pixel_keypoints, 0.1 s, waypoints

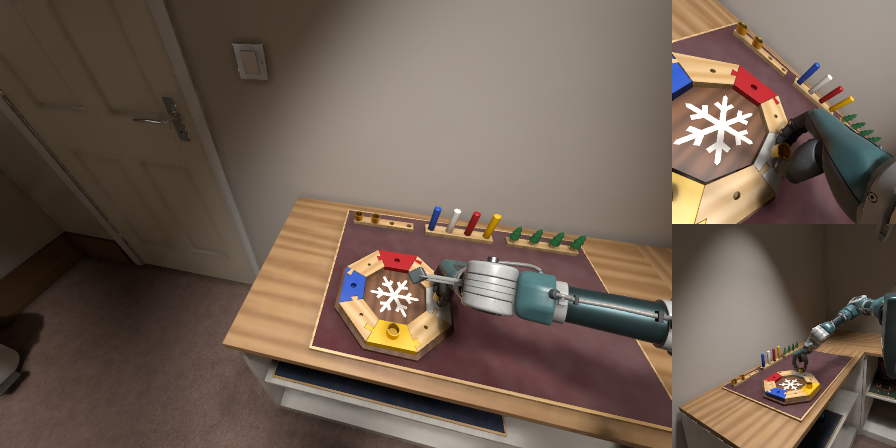R 242 165 607, 1 73 69, 22 -67 71, 19, tips 16 29 124, 24 63 125, 6 64 126, -10 43 56, -22 42 51. Base. Camera 610, 0 -72 -70

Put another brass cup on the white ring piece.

R617560511602614519601601501t501522493i498491497m500486494r500499500l501500500
